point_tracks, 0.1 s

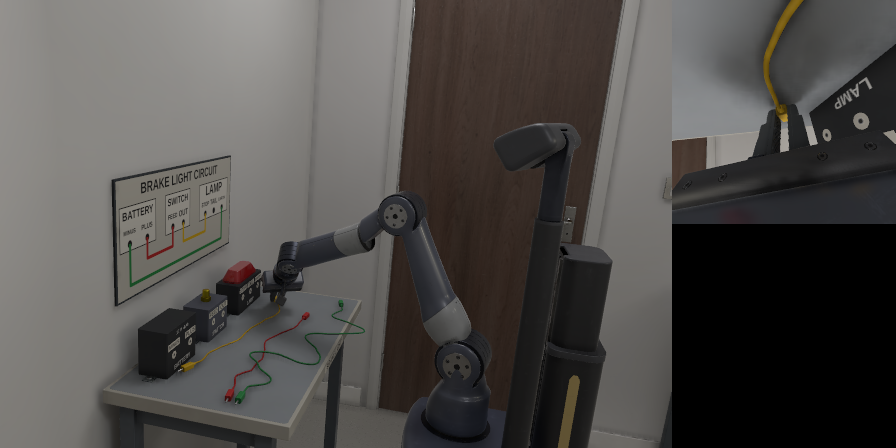R -176 215 1648, -27 56 78, -94 2 -33, 12. Base. Camera 1461, 7 -97 -22
0: (283.0, 275.8, 1.554)
1: (280.4, 295.5, 1.653)
2: (269.9, 296.1, 1.643)
base: (0.000, 0.000, 0.000)

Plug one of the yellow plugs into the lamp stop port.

0: (292.1, 270.4, 1.552)
1: (283.5, 290.4, 1.646)
2: (277.1, 291.0, 1.637)
